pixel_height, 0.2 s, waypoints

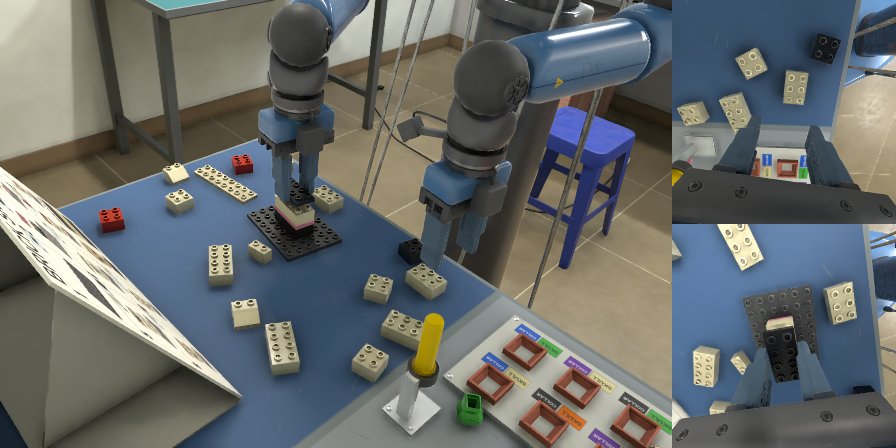R -30 460 707, 0 100 0, 83 1 56, 31. L 173 441 558, 0 100 0, 82 0 57, 52. Base. Camera 539, 4 59 80, 100 -7 0

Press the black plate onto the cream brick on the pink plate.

R294186078500500500469 B500500500
